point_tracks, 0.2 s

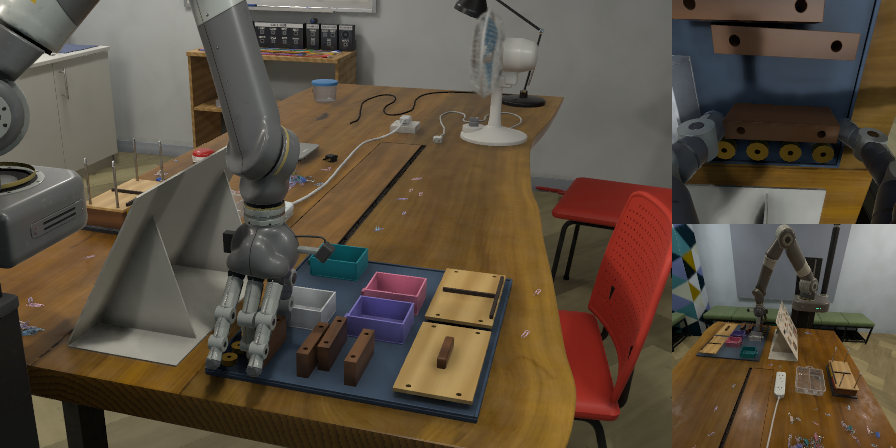R -102 160 1164, 0 94 35, -31 33 -89, 96, tips 0 -63 176, 30 122 160, 0 56 178, -30 123 158. Base. Camera 609, 0 -94 -35
0: (264.9, 255.4, 1.122)
1: (281.3, 311.8, 1.216)
2: (251.8, 346.9, 1.113)
3: (0.000, -0.063, 0.176)
4: (0.030, 0.122, 0.160)
5: (0.000, 0.056, 0.178)
6: (-0.030, 0.123, 0.158)
base: (0.000, 0.000, 0.000)

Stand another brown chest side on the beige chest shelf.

0: (264.8, 251.1, 1.120)
1: (279.5, 310.1, 1.207)
2: (253.9, 340.1, 1.117)
3: (0.000, -0.051, 0.176)
4: (0.030, 0.114, 0.166)
5: (0.000, 0.038, 0.177)
6: (-0.030, 0.115, 0.164)
